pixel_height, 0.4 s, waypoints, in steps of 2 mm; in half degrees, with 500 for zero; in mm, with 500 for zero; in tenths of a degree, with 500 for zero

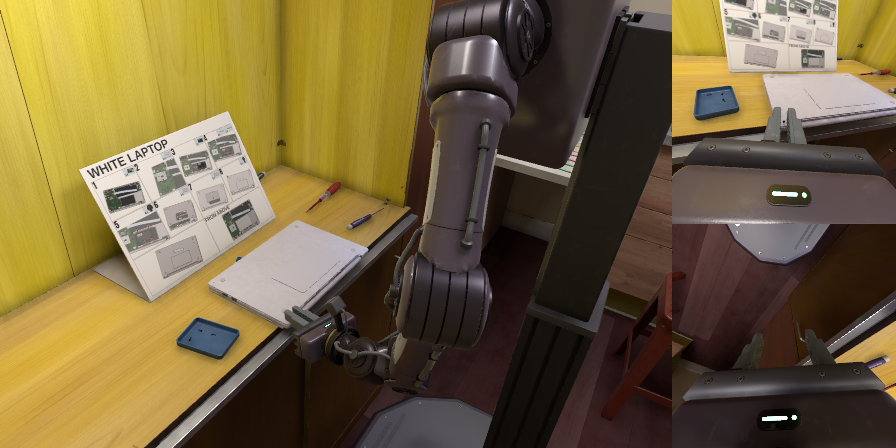R 307 685 1069, -3 99 17, -98 0 -18, 60. L -47 692 755, -64 21 74, 75 0 66, 8. Base. Camera 1501, 3 54 84, 100 -5 0

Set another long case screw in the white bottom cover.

R446230408500500500500 L291310409502498492501 B500500500
